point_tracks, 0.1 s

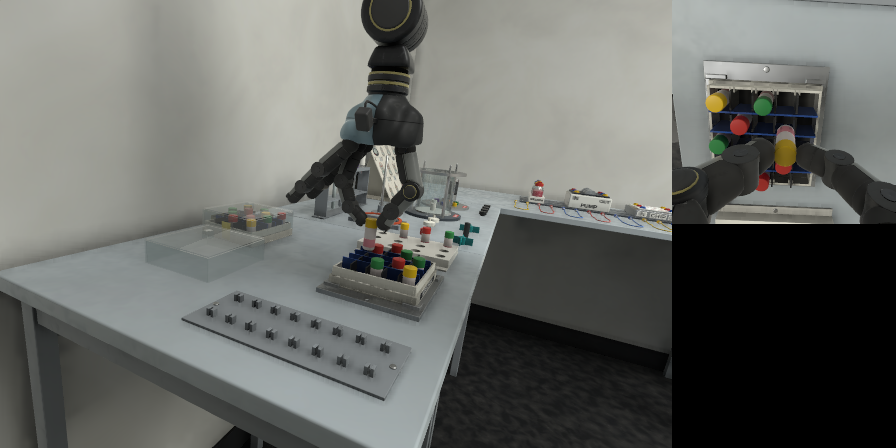R 58 -14 573, -9 97 23, -89 -18 41, 15, tips 0 -19 176, 30 127 155, 0 19 176, -30 127 155. Camera 235, 9 -97 -23
0: (381.4, 134.4, 0.545)
1: (383.2, 215.8, 0.566)
2: (361.7, 211.9, 0.580)
3: (0.000, -0.019, 0.176)
4: (0.030, 0.127, 0.155)
5: (0.000, 0.019, 0.176)
6: (-0.030, 0.127, 0.155)

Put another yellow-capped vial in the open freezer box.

0: (380.7, 141.4, 0.546)
1: (377.9, 221.6, 0.570)
2: (365.4, 219.3, 0.578)
3: (0.000, -0.016, 0.175)
5: (0.000, 0.016, 0.175)
